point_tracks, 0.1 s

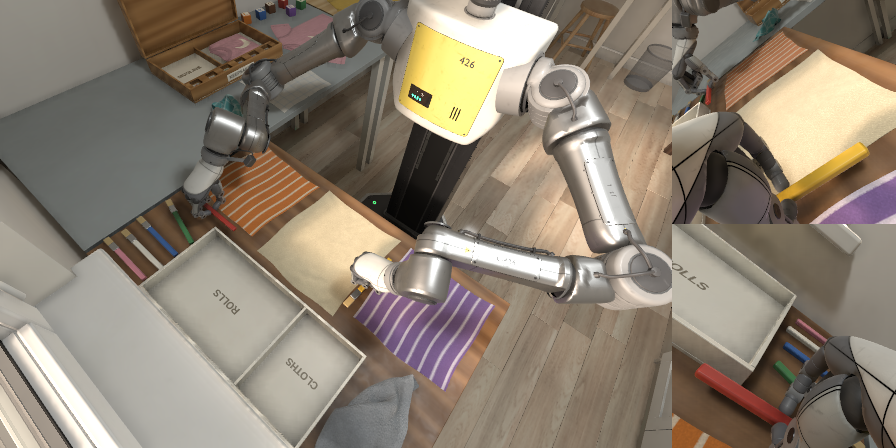R -331 -36 891, -6 55 83, -66 60 -45, 1, tips 18 39 122, 19 64 123, 7 48 69, -11 45 62. L 78 142 803, -6 55 83, 75 58 -33, 1, tips 18 -39 123, 19 -64 124, 7 -48 70, -11 -46 62. Base. Camera 774, 6 -56 -83
0: (198.7, 179.9, 0.791)
1: (214.4, 207.3, 0.896)
2: (208.0, 211.8, 0.886)
3: (0.018, 0.039, 0.122)
4: (0.019, 0.064, 0.123)
5: (0.007, 0.048, 0.069)
6: (-0.011, 0.045, 0.062)
10: (375.1, 258.6, 0.704)
11: (370.5, 284.5, 0.800)
12: (363.9, 279.1, 0.807)
13: (0.018, -0.039, 0.123)
14: (0.019, -0.064, 0.124)
15: (0.007, -0.048, 0.070)
16: (-0.011, -0.046, 0.062)
base: (0.000, 0.000, 0.000)

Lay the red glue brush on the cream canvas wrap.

0: (198.8, 180.0, 0.791)
1: (214.4, 207.4, 0.896)
2: (208.2, 211.8, 0.887)
3: (0.018, 0.044, 0.120)
4: (0.020, 0.060, 0.121)
10: (374.3, 257.4, 0.704)
11: (369.8, 283.3, 0.800)
12: (363.2, 278.2, 0.807)
13: (0.019, -0.045, 0.121)
14: (0.020, -0.059, 0.122)
